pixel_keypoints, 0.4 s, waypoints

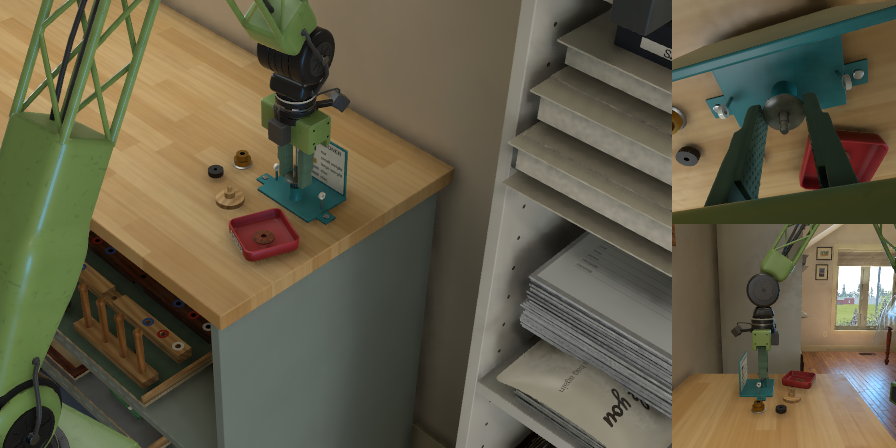R -66 -71 1811, -3 78 63, 71 46 -54, 32. Camera 1130, 3 -77 -63

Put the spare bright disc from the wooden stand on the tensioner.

R459348504450431502468449505
